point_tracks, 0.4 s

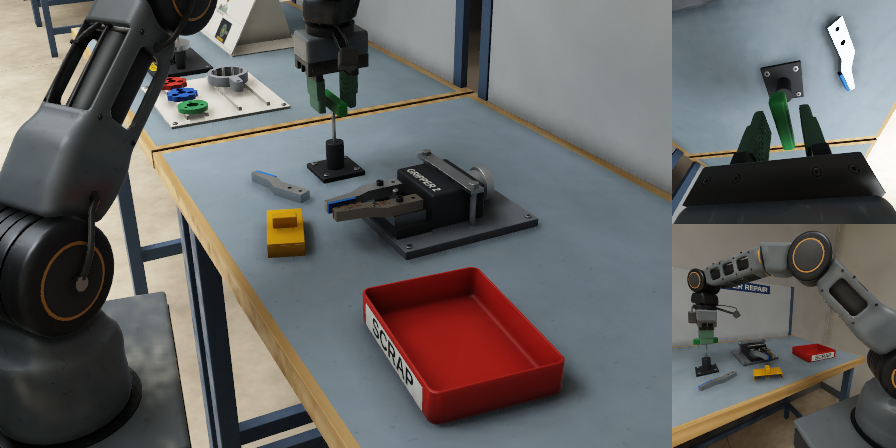R -5 -186 1205, 3 86 50, -91 23 -34, 38. Base. Camera 509, -3 -89 -46
0: (329.2, 18.4, 1.145)
1: (349.4, 94.8, 1.215)
2: (314.0, 101.6, 1.195)
base: (0.000, 0.000, 0.000)

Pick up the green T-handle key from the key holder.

0: (329.3, 26.1, 1.151)
1: (349.5, 101.8, 1.221)
2: (314.2, 108.7, 1.201)
